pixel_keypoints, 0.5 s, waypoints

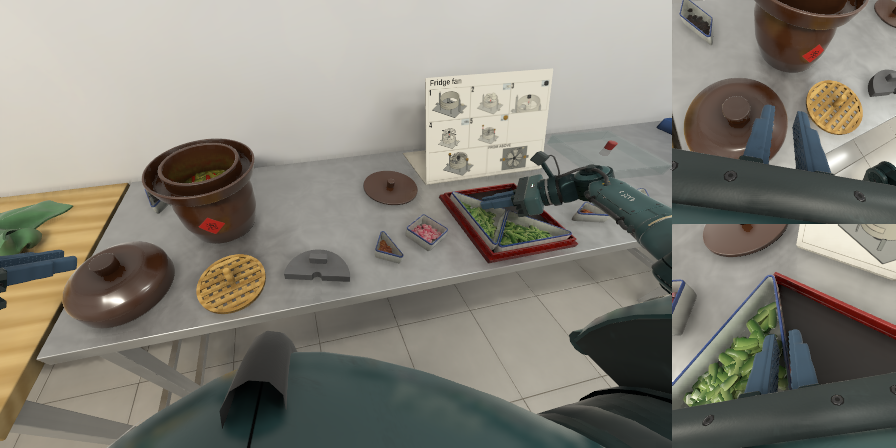R 410 -58 705, -65 13 75, 54 -61 58, 12. L -415 55 389, 30 -10 95, 92 28 -26, 21. Base. Camera 508, 0 -69 -72

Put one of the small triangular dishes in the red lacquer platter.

R707445481650468479652455487 L108593500 B500500500
